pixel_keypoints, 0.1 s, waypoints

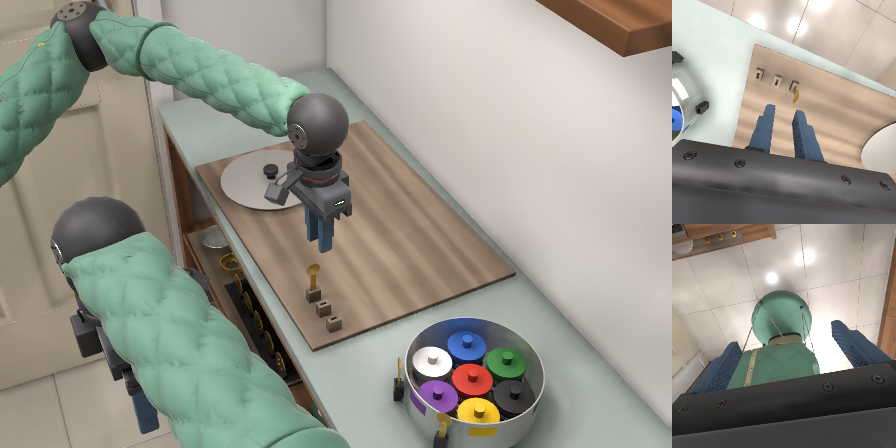R -229 178 906, -1 77 63, 45 57 -69, 110. L -26 22 1255, 0 77 63, -55 -53 65, 23. Base. Camera 975, 1 -77 -63

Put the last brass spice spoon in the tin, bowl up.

R280622500282676500314798500 L475433524469512524481535523 B500500500
